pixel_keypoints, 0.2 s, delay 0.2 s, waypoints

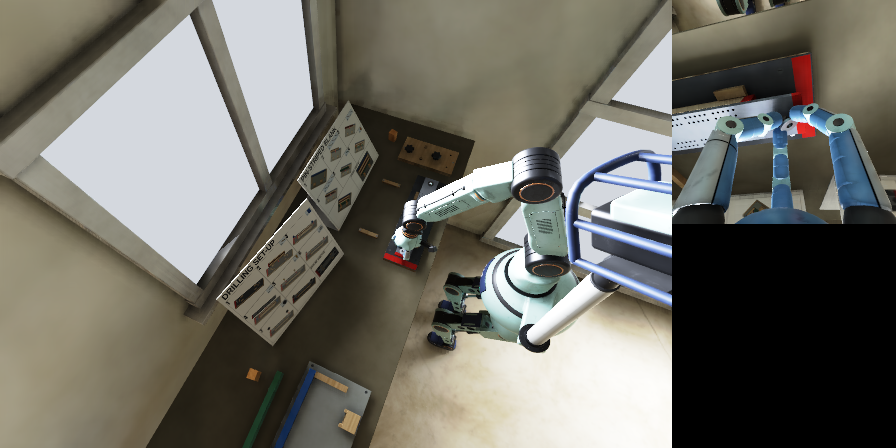R 253 95 1278, 4 47 88, -91 39 -17, 15, tips 0 -11 144, 17 6 146, -16 3 145. Base. Camera 1238, -3 -47 -88

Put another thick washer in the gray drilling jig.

R572515500574532502560541499t500484501i512508500m488510500 B500500500
